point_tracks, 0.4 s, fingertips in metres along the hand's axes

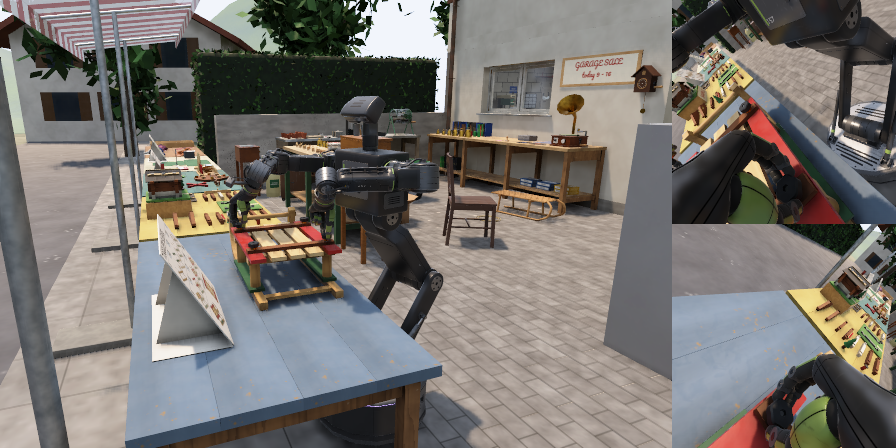R -344 0 1648, -1 97 25, -71 -18 68, 24, tips 15 26 124, 25 65 125, 6 66 125, -10 43 56, -22 42 51. L -30 33 1503, 0 96 27, 17 27 -95, 24, tips 17 -28 124, 24 -67 126, 6 -67 124, -10 -43 56, -22 -42 51. Base. Camera 592, 0 -97 -25
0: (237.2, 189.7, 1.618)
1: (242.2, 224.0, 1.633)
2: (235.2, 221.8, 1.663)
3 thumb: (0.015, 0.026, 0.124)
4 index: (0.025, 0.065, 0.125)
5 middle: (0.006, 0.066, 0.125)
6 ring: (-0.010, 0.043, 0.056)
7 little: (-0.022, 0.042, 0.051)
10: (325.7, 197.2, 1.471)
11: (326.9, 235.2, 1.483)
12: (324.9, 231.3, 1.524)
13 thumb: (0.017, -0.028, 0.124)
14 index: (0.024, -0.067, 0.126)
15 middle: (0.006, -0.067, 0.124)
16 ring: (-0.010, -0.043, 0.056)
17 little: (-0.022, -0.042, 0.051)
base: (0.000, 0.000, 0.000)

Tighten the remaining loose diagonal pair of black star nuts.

0: (237.4, 189.6, 1.619)
1: (243.6, 224.1, 1.631)
2: (234.5, 221.4, 1.667)
3 thumb: (0.015, 0.019, 0.124)
4 index: (0.025, 0.072, 0.125)
5 middle: (0.006, 0.073, 0.125)
6 ring: (-0.011, 0.042, 0.056)
7 little: (-0.021, 0.042, 0.051)
10: (325.8, 197.1, 1.473)
11: (327.5, 235.6, 1.478)
12: (324.7, 230.9, 1.531)
13 thumb: (0.017, -0.020, 0.124)
14 index: (0.023, -0.074, 0.126)
15 middle: (0.006, -0.074, 0.125)
16 ring: (-0.010, -0.042, 0.057)
17 little: (-0.022, -0.042, 0.052)
base: (0.000, 0.000, -0.001)
